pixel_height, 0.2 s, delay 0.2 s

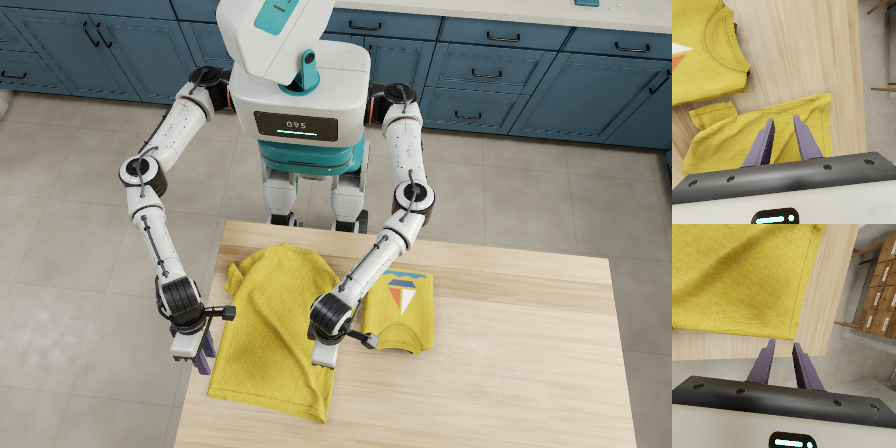R -303 1053 104, 0 92 -38, -9 -38 -92, 33. L -16 1039 122, -2 99 -15, -22 -15 -96, 35. Base. Camera 1155, 0 92 40, 100 0 0

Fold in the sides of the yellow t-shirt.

R208328125517501500508 L337329127508494499504 B500500500
